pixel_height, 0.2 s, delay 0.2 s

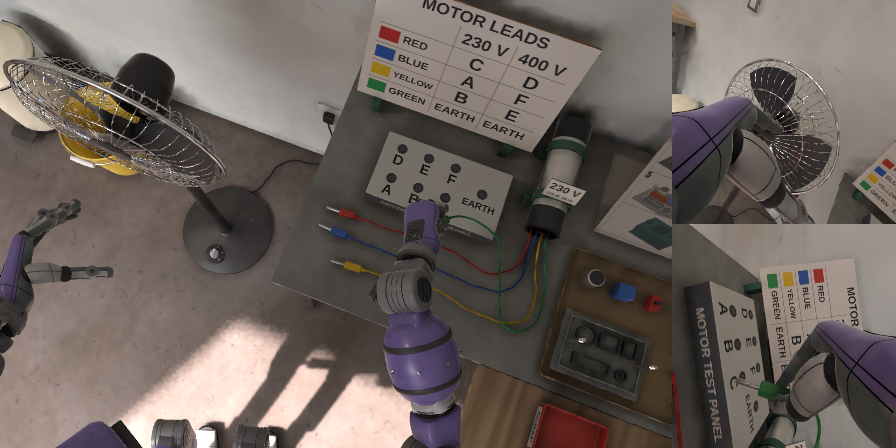R 206 986 249, 63 72 27, -22 -16 96, 4, tips 15 32 125, 16 56 126, 6 45 63, -10 43 56. L -359 783 166, 75 49 44, 52 -4 -85, 96, tips 15 12 123, 21 -106 124, 4 -106 125, -13 -107 122. Base. Camera 1132, 1 97 24, 100 -1 0

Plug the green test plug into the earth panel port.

R465198146502487468496t502523492i504479490m500500500r500500500 L087238350 B500500500
